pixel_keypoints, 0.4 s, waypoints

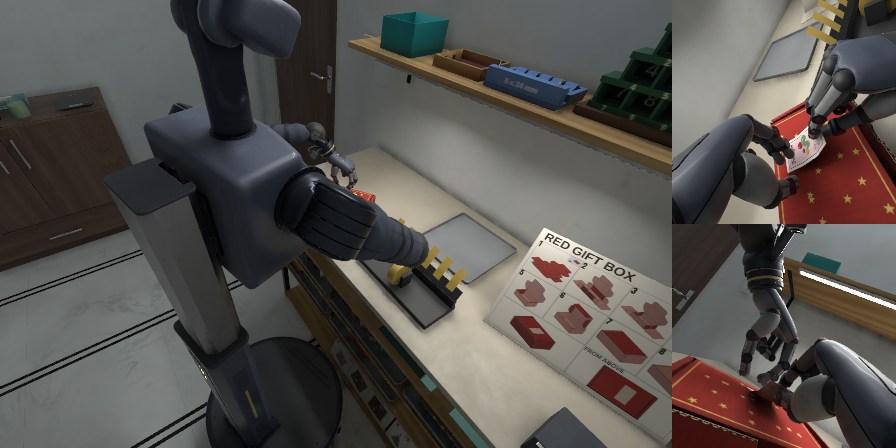R 29 -99 1159, 33 -10 94, 32 -93 -21, 0, tips 15 43 123, 17 52 124, 6 45 63, -10 43 56, -22 41 51. L 27 -140 1207, 1 75 66, -97 -14 17, 20, tips 15 -29 124, 24 -64 125, 6 -64 125, -10 -40 66, -21 -39 59. Base. Camera 807, 2 -74 -67

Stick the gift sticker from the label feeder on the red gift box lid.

R496459500505464501508452499t504519492i506474485m500500500r500499500l501500501 L513410505509451504516452505t500500500i500500500m500500500l500500500 B500500500
